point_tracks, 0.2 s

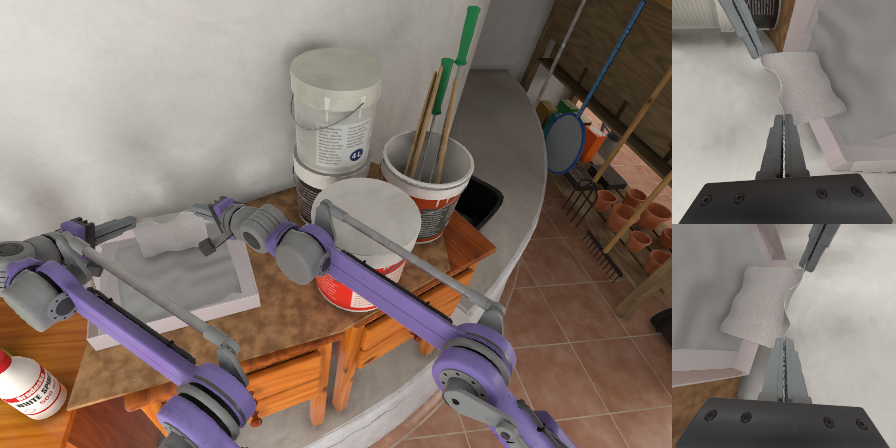R -308 -31 885, -74 -17 65, -26 -82 -51, 2. L -444 -2 848, 34 -31 89, -21 89 39, 2. Camera 1757, 6 -68 -73
0: (227.7, 217.5, 0.807)
1: (199.4, 213.0, 0.890)
2: (195.1, 204.8, 0.879)
10: (76.5, 241.6, 0.742)
11: (128.0, 226.5, 0.853)
12: (128.1, 217.4, 0.844)

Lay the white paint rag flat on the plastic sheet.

0: (229.9, 226.0, 0.806)
1: (202.5, 225.5, 0.892)
2: (198.1, 218.2, 0.882)
10: (79.9, 252.7, 0.742)
11: (131.0, 239.9, 0.854)
12: (131.7, 231.5, 0.848)
